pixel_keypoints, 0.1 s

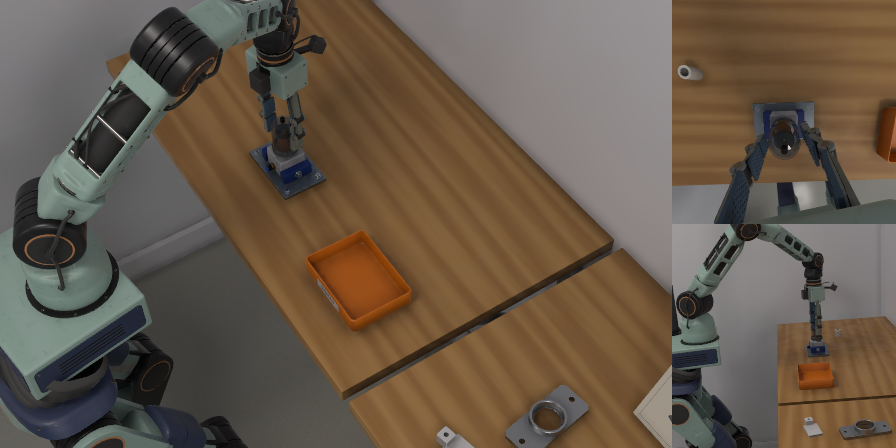R -96 -172 1941, 3 63 77, 70 53 -47, 58. Camera 1499, -3 -63 -78

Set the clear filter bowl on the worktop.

R442286500439337503455379498
